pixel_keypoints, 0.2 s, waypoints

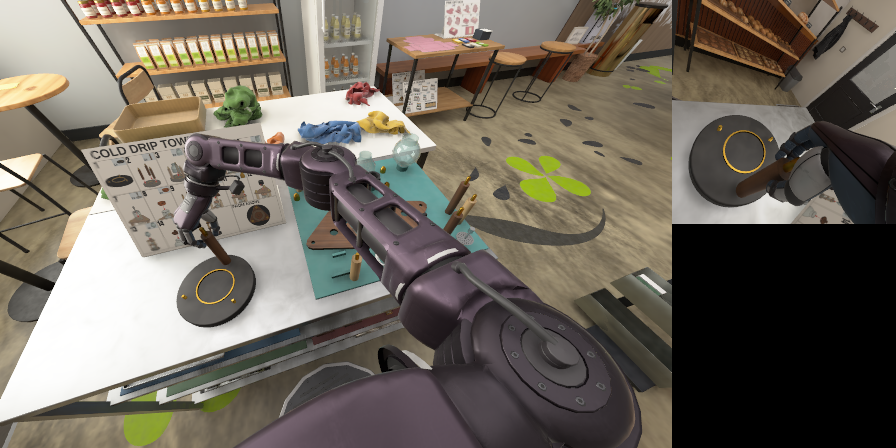R -303 32 530, 0 63 78, -62 61 -49, 23, tips 12 21 105, 20 57 105, 5 57 105, -8 34 55, -18 33 49. Base. Head -28 52. Camera 1394, 0 -62 -78

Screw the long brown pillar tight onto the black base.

R345466501379511498365526506t500499500i500496500m500496500r500500500l500500500 B500500500
